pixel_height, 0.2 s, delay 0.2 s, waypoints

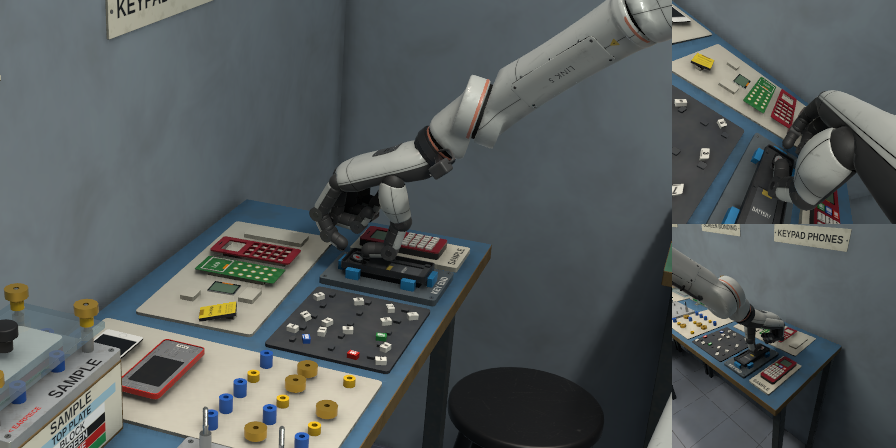R 57 672 1512, -12 99 4, -93 -13 36, 9, tips 24 45 154, 25 88 157, 9 62 106, -14 58 93, -30 55 84. Base. Camera 705, 2 38 92, 100 -5 0

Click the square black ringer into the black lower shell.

R356254030499500499498t500501501i501497499m500499500r500500499l500500500 B500500500
